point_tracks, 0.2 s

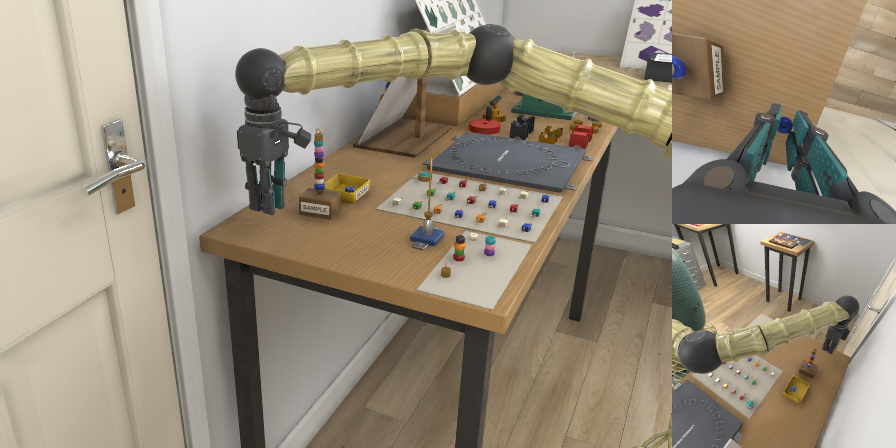R -126 -44 1246, 0 90 44, -51 38 -78, 18. Base. Camera 569, -1 -90 -43
0: (263.2, 136.6, 1.193)
1: (272.0, 195.4, 1.261)
2: (259.8, 202.7, 1.231)
base: (0.000, 0.000, 0.000)

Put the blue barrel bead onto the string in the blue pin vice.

0: (288.4, 122.6, 1.180)
1: (295.1, 183.3, 1.246)
2: (285.8, 189.8, 1.219)
